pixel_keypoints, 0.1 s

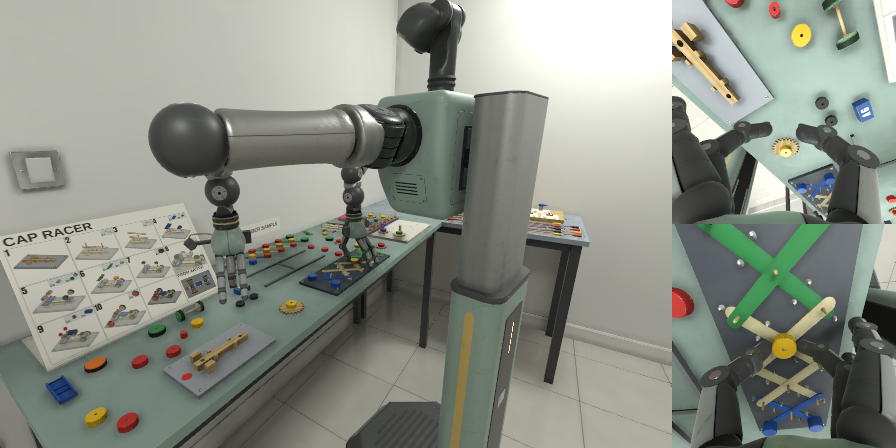R 69 128 1146, 3 97 24, 82 11 -56, 27, tips 0 -23 143, 23 78 145, 0 22 144, -23 78 145. L -258 147 777, 1 96 27, -33 -25 91, 24, tips 0 22 129, 23 -102 129, 0 -20 131, -23 -102 129. Base. Camera 460, -1 -96 -27

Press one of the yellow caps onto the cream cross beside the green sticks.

R517503500511547503524552498t500497499i500500500m500503500r500500500 L392518500397579504397593496i500501501m500500500r500500500 B500500500
